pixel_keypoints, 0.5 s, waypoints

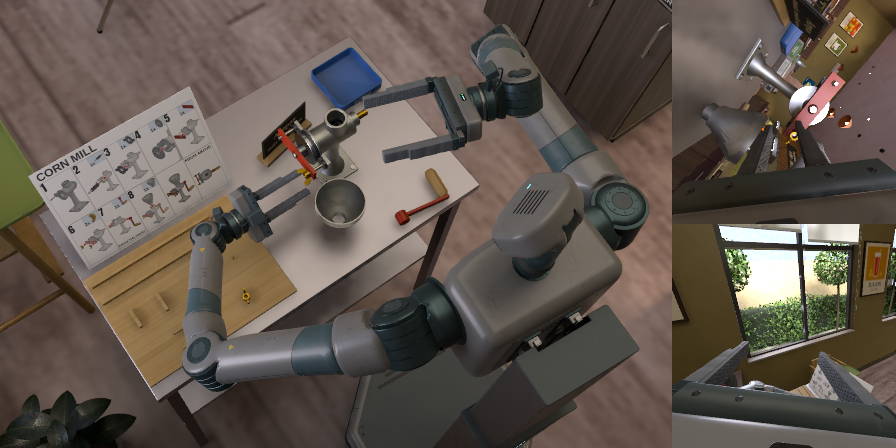R 76 -168 1438, -97 24 -5, -22 -75 62, 128. L -87 -97 1981, 81 -52 27, -39 -82 -42, 42. Camera 1920, 4 -41 -91

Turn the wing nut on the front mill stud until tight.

R609332499554401499532315499 L431491486467433486478470487
